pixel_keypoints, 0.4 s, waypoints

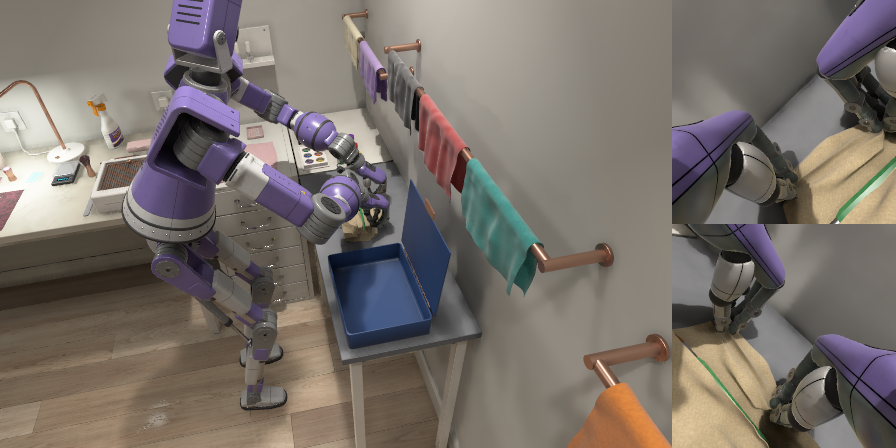R 126 -7 1555, 6 76 65, 91 -31 28, 0, tips 15 39 125, 22 50 126, 3 48 126, -13 47 121. L 132 -89 1645, 6 76 65, -99 -2 11, 0, tips 15 -40 125, 22 -52 126, 4 -49 126, -13 -47 122. Base. Camera 1757, -6 -75 -65

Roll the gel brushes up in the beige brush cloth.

R536448495t501513496i499492497m501496497r500500500 L535412495t501488496i499508497m500503499r500499500 B500500500
